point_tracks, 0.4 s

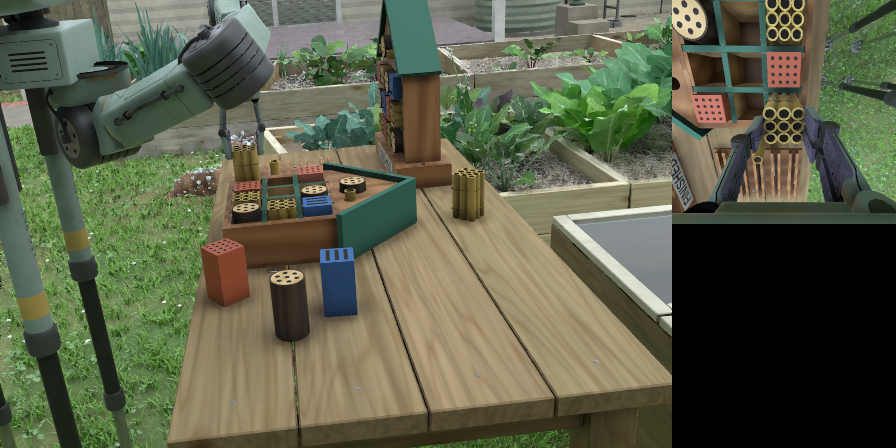R -176 -149 1349, 7 93 37, -99 10 -7, 47. Base. Camera 505, -7 -93 -37
0: (235.9, 82.8, 1.305)
1: (260.8, 143.7, 1.351)
2: (225.6, 146.9, 1.346)
base: (0.000, 0.000, 0.000)

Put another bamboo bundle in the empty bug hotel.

0: (239.0, 108.2, 1.322)
1: (261.1, 167.7, 1.369)
2: (231.1, 170.4, 1.365)
